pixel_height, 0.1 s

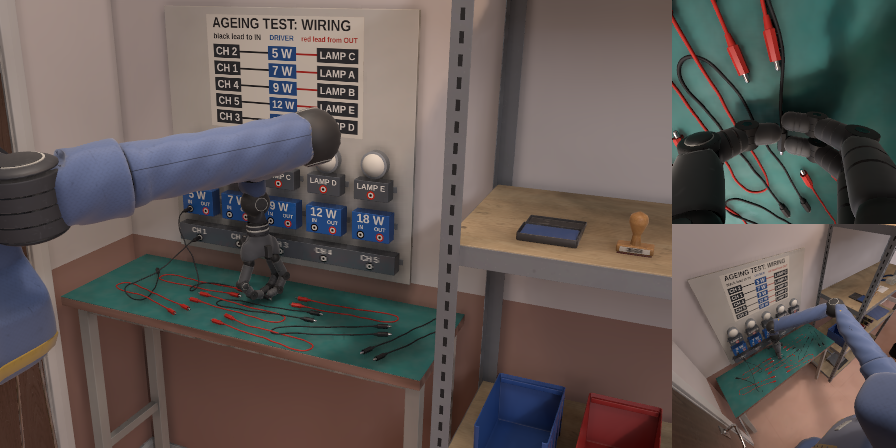R -195 805 1780, 6 100 -6, 77 -1 64, 1, tips 0 -15 158, 15 6 159, -15 12 160. Base. Camera 817, 0 32 95, 100 0 0

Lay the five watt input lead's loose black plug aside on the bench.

R262288036500500500499t500508496i500494497m500492497 B500500500
